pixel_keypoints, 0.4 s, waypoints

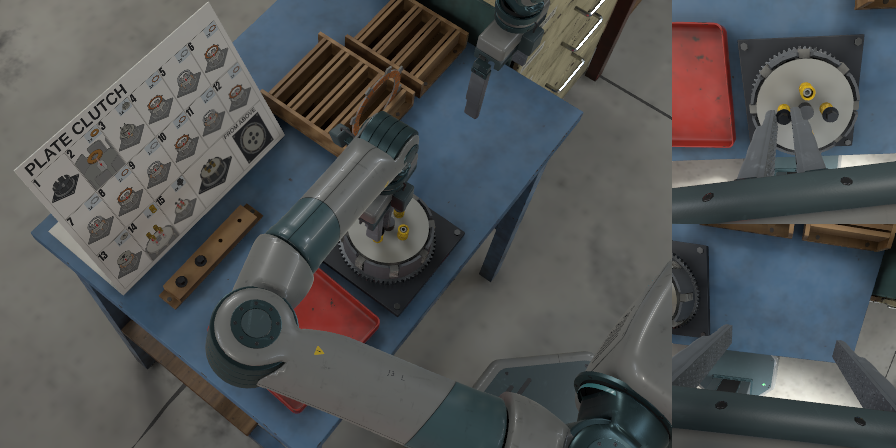R 268 -235 1412, 0 44 90, 63 -69 34, 128. L 70 4 1389, 0 44 90, 54 -76 38, 18. Camera 2140, 0 -44 -90

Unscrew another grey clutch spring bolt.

R672220500633331500683248500 L545451500553504495529503505
